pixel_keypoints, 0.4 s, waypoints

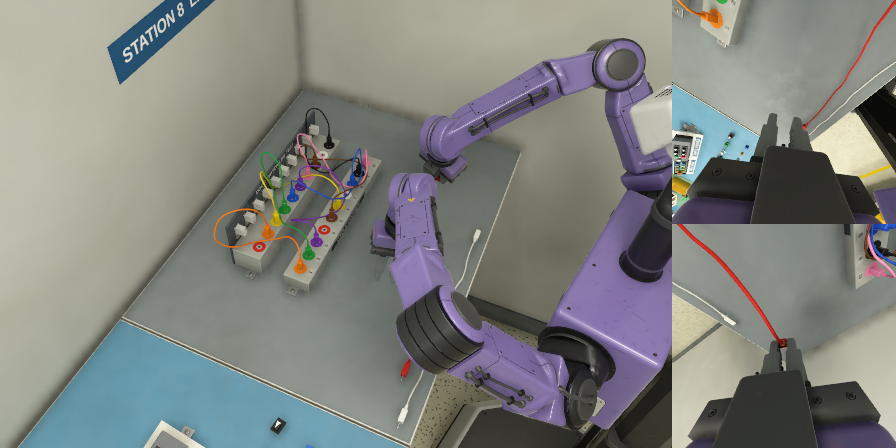R 243 -113 1375, 16 27 95, -69 -66 31, 11. L 99 98 1197, -18 71 68, 98 15 10, 21. Base. Camera 1149, 0 -65 -76

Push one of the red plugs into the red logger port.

R568370474559426468555415468 L563509500 B500500500
